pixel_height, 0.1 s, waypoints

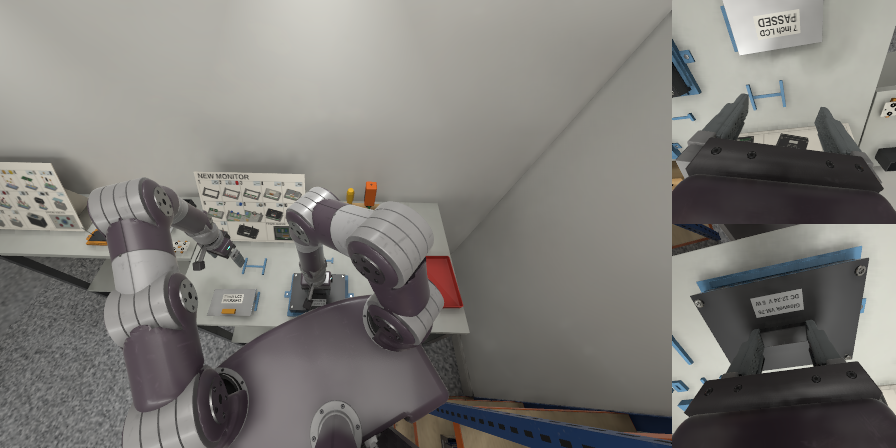R -63 861 279, 1 100 -1, -100 1 3, 59. L -378 778 366, 0 100 1, -94 0 34, 94. Base. Camera 923, 0 84 55, 100 0 0

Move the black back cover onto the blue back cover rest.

R317289064500499501490 L227257145500500500500 B500500500
